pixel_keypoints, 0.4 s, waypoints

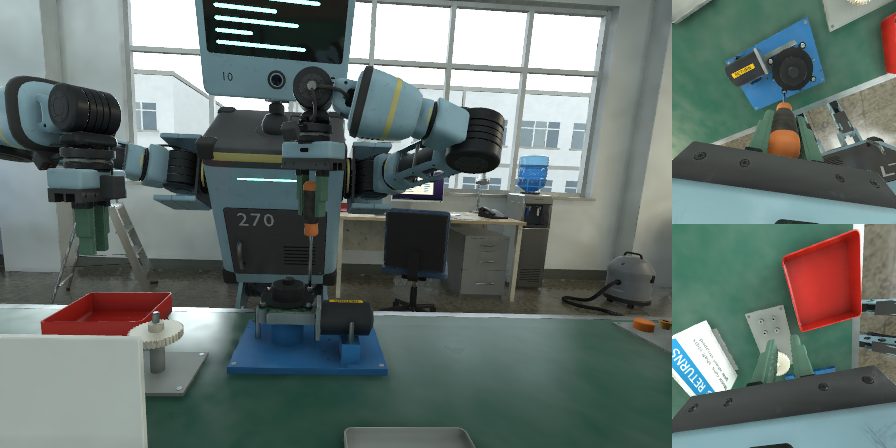R -389 34 546, -4 99 14, -3 -14 99, 19. L -45 -27 630, -3 99 16, -82 -12 56, 29. Base. Camera 318, 4 -99 -15

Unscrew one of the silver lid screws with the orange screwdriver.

R255419500251535500267528500 L478379500471478473481478525 B500500500
